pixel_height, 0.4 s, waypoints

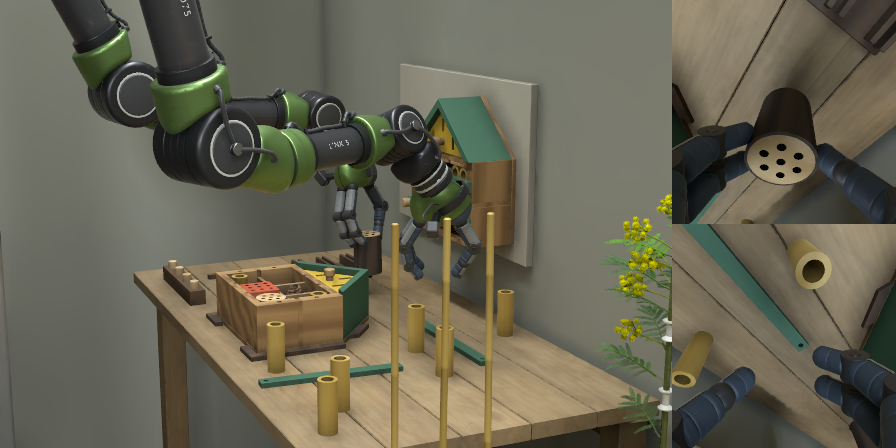R 154 439 1653, 1 94 33, -99 -4 14, 42, tips 0 -30 145, 12 29 147, -12 29 146. L 52 449 1919, 18 97 -17, 63 2 78, 42, tips 0 29 144, 12 -29 146, -12 -30 146. Base. Camera 555, 0 22 98, 100 1 0

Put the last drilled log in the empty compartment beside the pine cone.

R500279092514526495501t500500500i500500500m500500501 L318211158500462500485t500485496i500512497m500512497 B500500500
